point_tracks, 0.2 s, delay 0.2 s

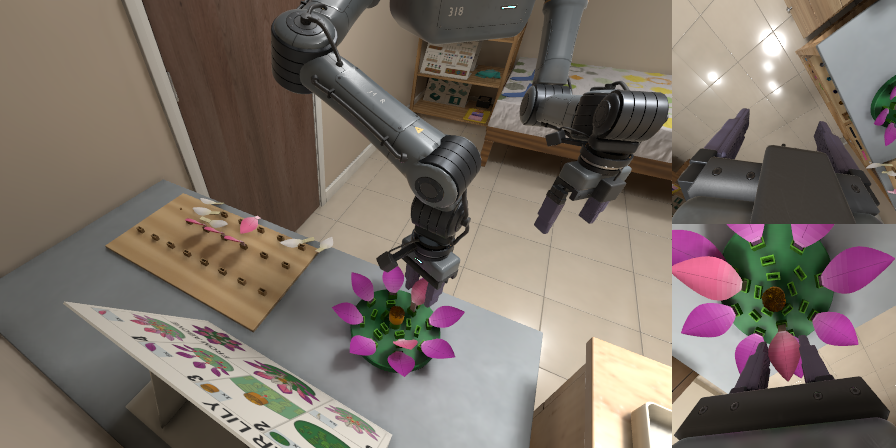R 168 131 649, 5 73 68, -56 -54 62, 41. L 444 -8 637, 2 74 67, -97 19 -18, 94. Base. Camera 1421, -2 -74 -67
0: (429.5, 248.1, 0.567)
1: (432.3, 300.2, 0.630)
2: (409.6, 279.3, 0.668)
10: (597.1, 165.2, 0.556)
11: (539.8, 224.2, 0.627)
12: (589.4, 213.2, 0.647)
base: (0.000, 0.000, 0.000)

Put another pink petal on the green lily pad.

0: (428.0, 252.9, 0.575)
1: (430.6, 303.7, 0.638)
2: (408.8, 283.3, 0.676)
10: (597.3, 165.3, 0.556)
11: (540.0, 224.3, 0.626)
12: (589.6, 213.3, 0.647)
